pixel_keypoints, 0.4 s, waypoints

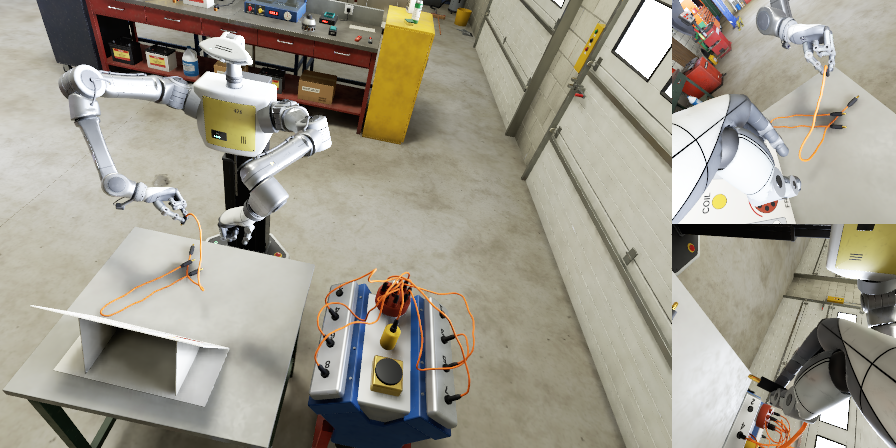R -535 -24 1378, 66 74 15, 42 -53 74, 0, tips 17 39 134, 17 59 135, 7 48 68, -11 47 60. L -296 45 1177, -10 72 69, 99 17 -3, 15, tips 15 -28 135, 16 -73 135, 7 -47 80, -11 -43 71. Base. Camera 1200, 14 -73 -66

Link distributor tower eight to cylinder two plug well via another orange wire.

R320447481349479479352476482t504533484i506468482m500500500r500499500 L398477500409522500394519500t500500500i500500500m500500500r500500500 B500500500
